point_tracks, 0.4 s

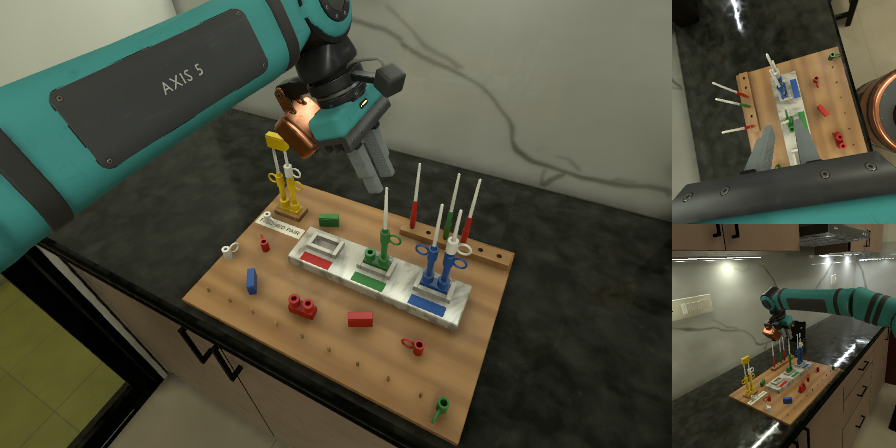R 60 -66 534, 42 74 52, -50 67 -56, 27. Camera 587, -6 -69 -72
0: (342.4, 95.9, 0.472)
1: (385.4, 165.1, 0.547)
2: (370.5, 185.6, 0.521)

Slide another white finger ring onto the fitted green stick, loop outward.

0: (273.9, 90.7, 0.462)
1: (327.1, 155.8, 0.546)
2: (300.8, 175.5, 0.538)
